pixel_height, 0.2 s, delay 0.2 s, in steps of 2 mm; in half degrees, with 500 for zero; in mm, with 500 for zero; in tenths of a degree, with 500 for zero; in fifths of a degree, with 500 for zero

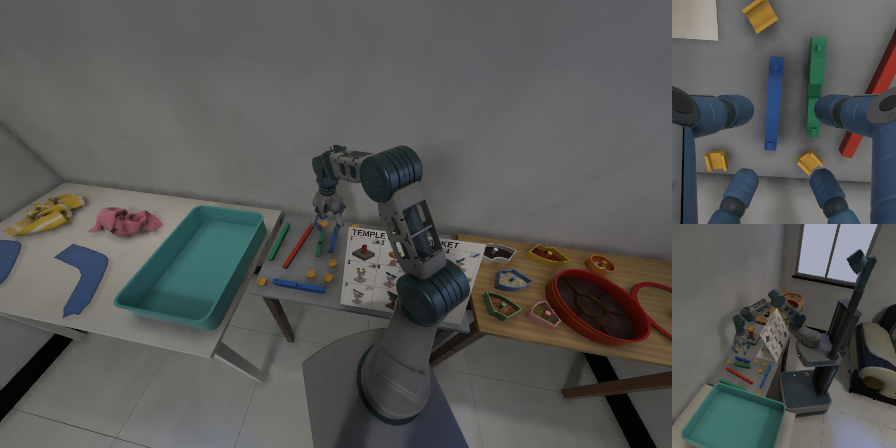R -29 655 601, 0 100 0, -63 0 78, 68, tips 0 -43 157, 44 0 157, 0 44 157, -43 0 157. Base. Head -15 48. Camera 1551, 0 74 67, 100 0 0

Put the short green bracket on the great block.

R318234410500499500501i501500500m500500500r499500500 B500500500
